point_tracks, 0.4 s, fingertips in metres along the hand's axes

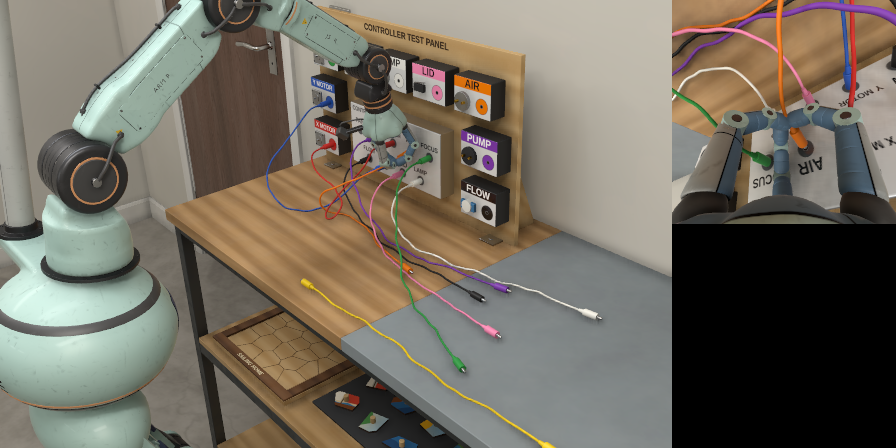R 129 -127 1772, 26 77 58, 37 -63 68, 0, tips 0 1 132, 9 7 132, -10 1 132. Base. Camera 828, -7 -89 -45
0: (381.5, 117.8, 1.703)
1: (392.8, 167.4, 1.765)
2: (395.8, 162.0, 1.779)
3 thumb: (0.000, 0.001, 0.132)
4 index: (0.009, 0.007, 0.132)
5 middle: (-0.010, 0.001, 0.132)
base: (0.000, 0.000, 0.000)

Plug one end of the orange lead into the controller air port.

0: (382.6, 116.4, 1.704)
1: (395.0, 165.5, 1.767)
2: (398.5, 159.5, 1.781)
3 thumb: (0.000, 0.013, 0.122)
4 index: (-0.007, -0.004, 0.118)
5 middle: (0.007, -0.004, 0.118)
